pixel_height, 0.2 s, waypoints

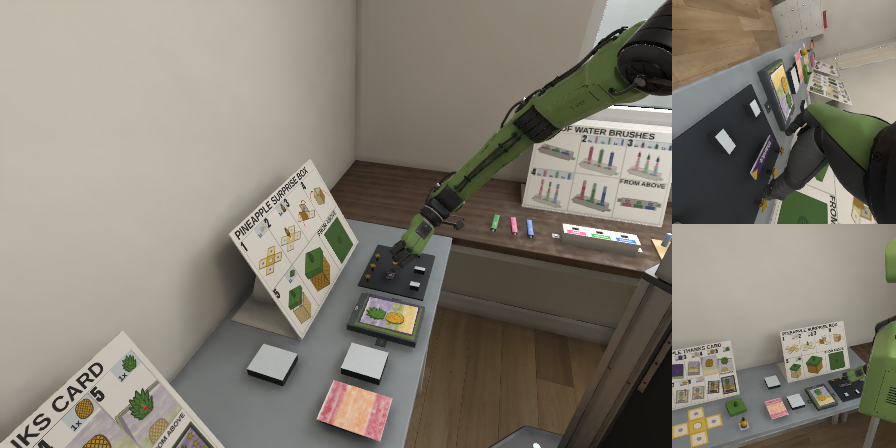R 147 670 877, -61 77 19, -32 -2 -95, 58, tips 15 -3 124, 15 96 125, 6 44 74, -10 40 66. Camera 728, -1 53 85, 100 2 0

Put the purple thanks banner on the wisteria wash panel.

R393259057499501500501t500500500i500500500m500500500r500500500
